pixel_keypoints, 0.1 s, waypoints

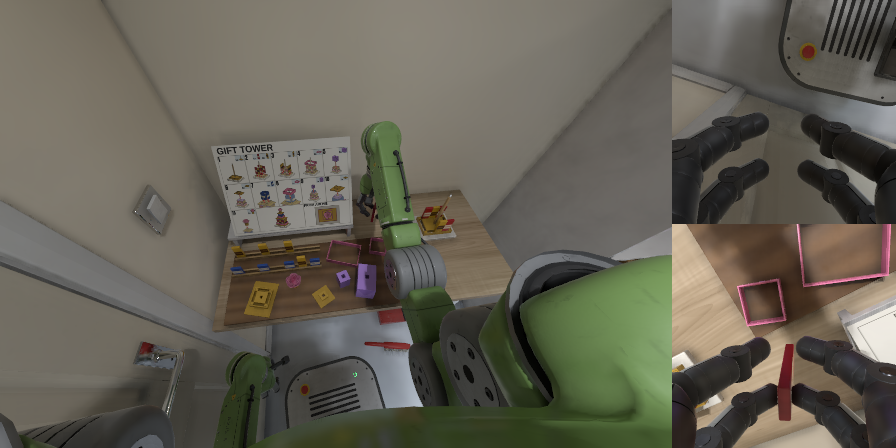R 124 -45 729, 7 61 79, -94 -22 26, 16, tips 18 -16 147, 18 16 147, -18 11 146, -18 -10 146. L -225 518 762, 0 60 80, 43 73 -54, 21, tips 18 18 146, 18 -18 147, -18 -18 147, -18 18 147. Base. Head -14 53. Camera 1598, 0 -60 -80

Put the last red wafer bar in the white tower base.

R554435516556480507543472518t500500500i500501500m500492496r500508497 L424722499435738495432714503t500501500i500500500m500500500r500500500 B500500500 E503500
